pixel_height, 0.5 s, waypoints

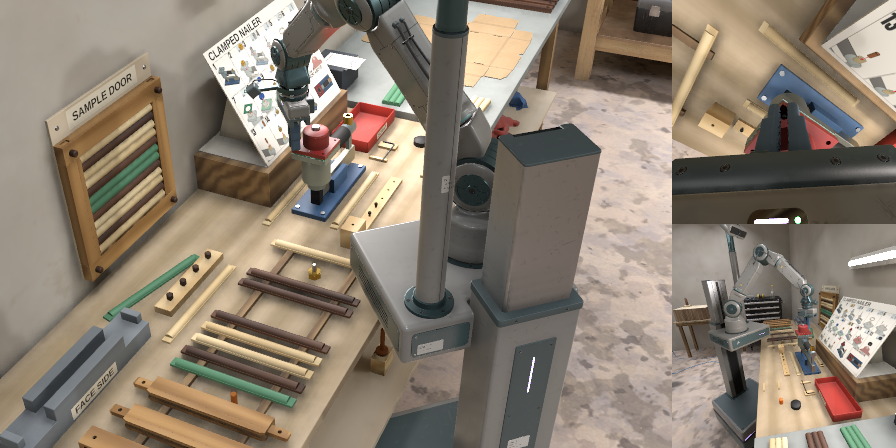R -99 988 1653, 0 100 0, -30 0 95, 7. Base. Camera 1179, 0 59 81, 100 1 0

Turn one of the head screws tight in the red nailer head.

R294142190500578500493 B500500500
